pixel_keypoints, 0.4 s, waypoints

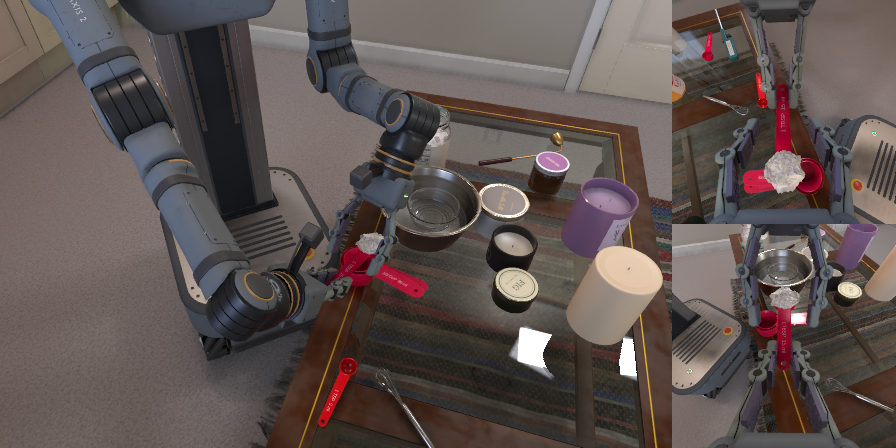R -2 89 799, 47 -3 88, 80 44 -42, 16. L 30 49 820, -37 90 23, -79 -44 42, 66. Camera 1249, 0 -69 -72

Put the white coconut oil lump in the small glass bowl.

R456600500491577498505590502 L560411502514494523558529524
